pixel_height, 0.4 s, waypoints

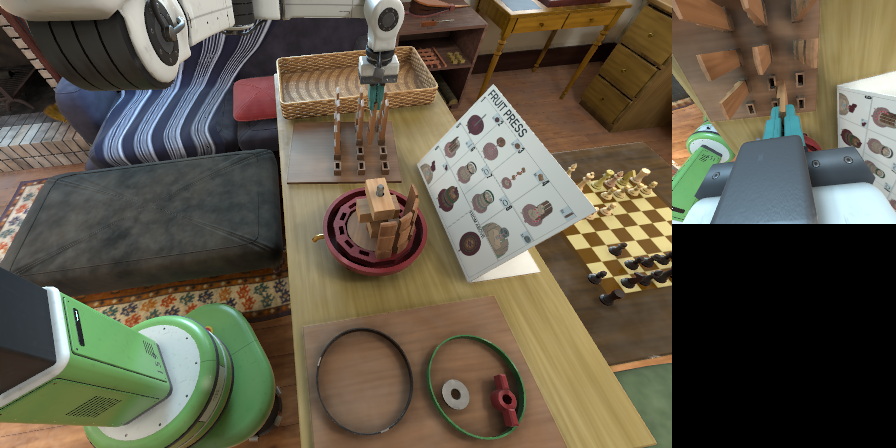R 101 503 766, 0 100 1, 100 0 7, 8. Base. Camera 705, -1 82 57, 100 1 0

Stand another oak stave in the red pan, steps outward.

R381102242500566500492 B500500500
